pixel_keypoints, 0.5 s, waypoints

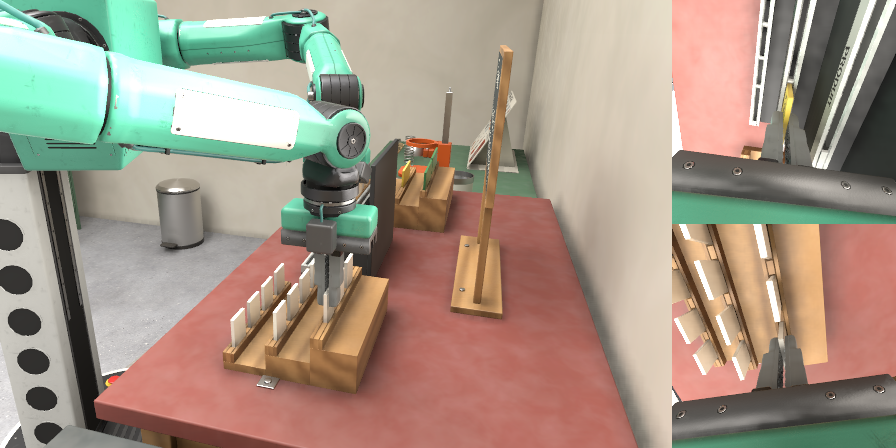R -9 92 671, -1 93 36, 96 11 -25, 4. L 0 -19 941, -1 94 35, 96 11 -25, 4. Base. Camera 1223, 2 -94 -35

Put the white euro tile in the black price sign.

R486417501478550500492552502 L501370499510469498489466502 B500500500
